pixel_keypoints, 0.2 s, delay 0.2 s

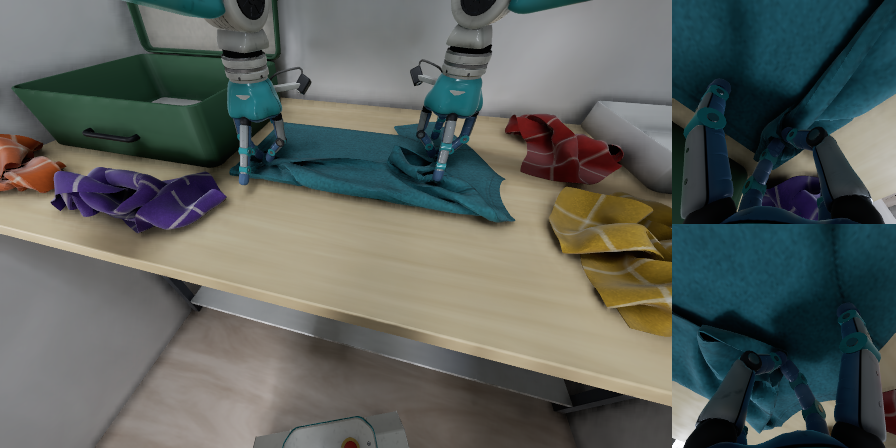R 186 -132 443, 0 71 71, 97 18 -18, 0, tips 0 -6 121, 76 0 122, 0 4 118, -75 0 122. L -129 -126 442, -1 70 71, 97 18 -16, 0, tips 0 6 122, 76 0 122, 0 -7 121, -80 0 120. Base. Head -8 45. Camera 1054, 0 -71 -71

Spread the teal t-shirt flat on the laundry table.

R618288513t500523481i500500500m500474478r500500500 L413293516t500475480i500500499m500533471r496500497
